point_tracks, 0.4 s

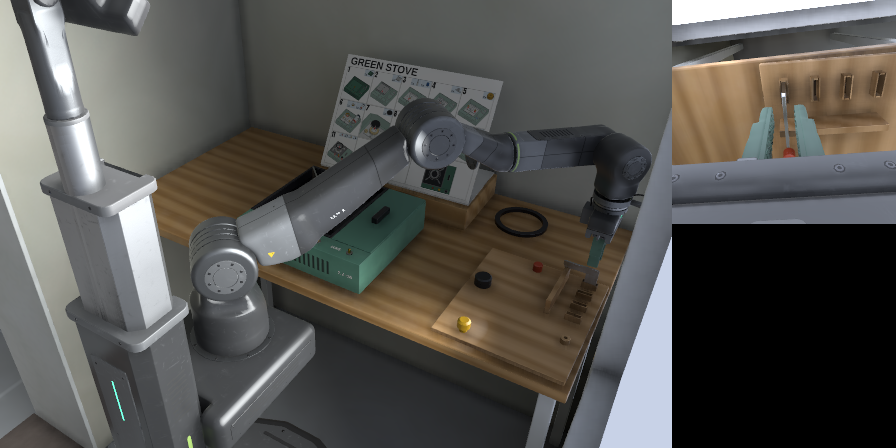R 530 68 1239, 1 83 55, -55 47 -69, 20. Base. Camera 829, -1 -84 -55
0: (608.5, 206.3, 1.172)
1: (596.9, 251.2, 1.252)
2: (591.9, 261.1, 1.225)
base: (0.000, 0.000, 0.000)

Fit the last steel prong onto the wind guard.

0: (603.7, 223.2, 1.194)
1: (592.6, 266.3, 1.274)
2: (587.7, 276.3, 1.246)
